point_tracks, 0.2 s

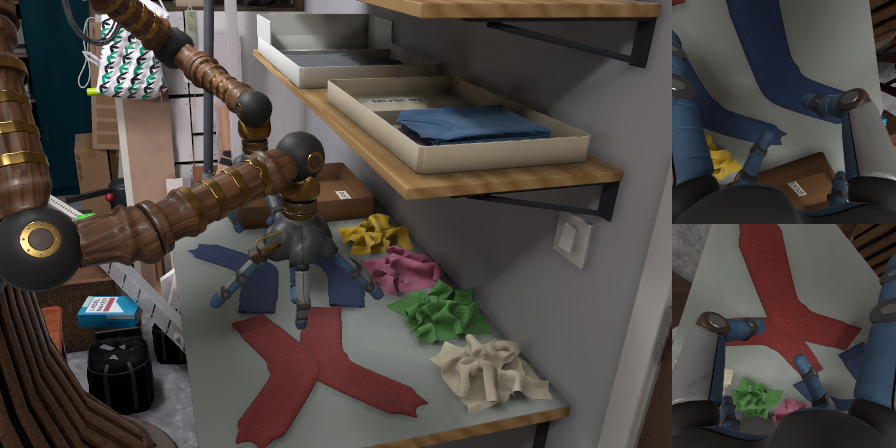R -68 147 1136, -3 91 41, -15 -41 90, 64, tips 0 -48 179, 146 0 158, 0 36 179, -146 0 158. L -193 -5 1540, -2 91 41, -84 20 -50, 63, tips 0 48 179, 146 0 157, 0 -35 179, -145 0 159. Camera 1552, 3 -91 -41
0: (298.0, 244.8, 1.087)
1: (299.8, 316.9, 1.098)
2: (295.3, 292.5, 1.174)
3: (0.000, -0.048, 0.179)
4: (0.146, 0.000, 0.158)
5: (0.000, 0.036, 0.179)
6: (-0.146, 0.000, 0.158)
10: (255.0, 174.9, 1.491)
11: (240.9, 224.4, 1.519)
12: (271.5, 217.6, 1.561)
13: (0.000, 0.048, 0.179)
14: (0.146, 0.000, 0.157)
15: (0.000, -0.035, 0.179)
16: (-0.145, 0.000, 0.159)

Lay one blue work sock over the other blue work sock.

0: (294.1, 242.6, 1.108)
1: (295.9, 311.3, 1.125)
2: (292.7, 291.4, 1.188)
3: (0.000, -0.036, 0.179)
5: (0.000, 0.032, 0.179)
10: (255.6, 174.3, 1.504)
11: (243.5, 222.1, 1.539)
12: (270.2, 218.0, 1.566)
13: (0.000, 0.035, 0.178)
15: (0.000, -0.032, 0.178)
16: (-0.146, 0.000, 0.158)
